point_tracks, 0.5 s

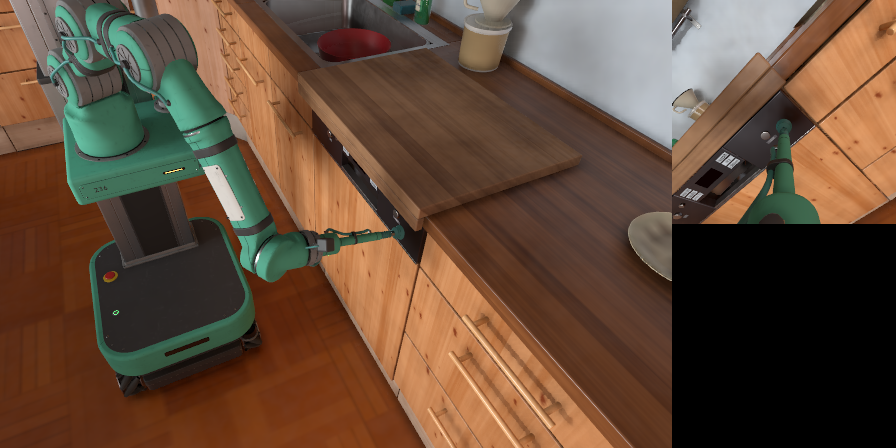R 140 18 978, 87 -12 47, 24 95 -18, 40. Camera 1498, 2 -71 -70
0: (352.2, 239.0, 0.921)
1: (395.3, 218.2, 0.984)
2: (402.5, 244.4, 0.973)

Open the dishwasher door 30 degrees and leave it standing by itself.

0: (365.3, 236.8, 0.937)
1: (407.3, 216.9, 0.998)
2: (414.4, 242.7, 0.987)
